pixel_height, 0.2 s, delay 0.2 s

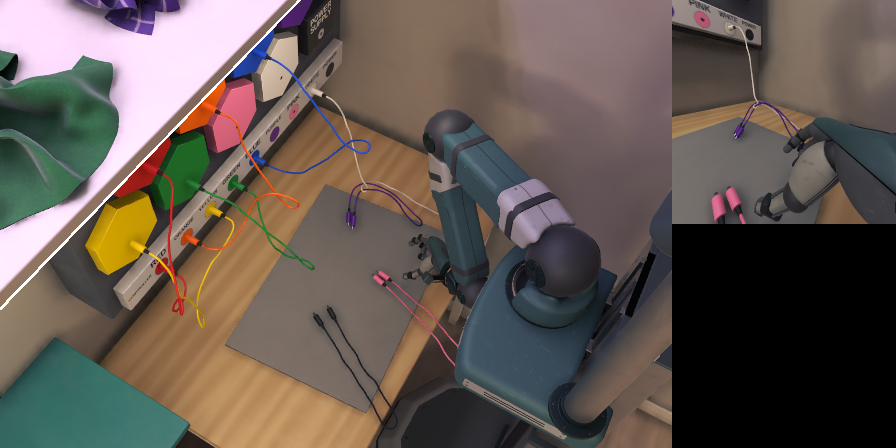R 201 1434 855, -60 76 22, 19 -13 97, 48, tips 16 3 125, 15 90 125, 6 43 74. Base. Camera 1493, 1 83 55, 100 -1 0

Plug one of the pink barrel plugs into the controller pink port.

R405257057501498501501t500501500m500500500 B500500500
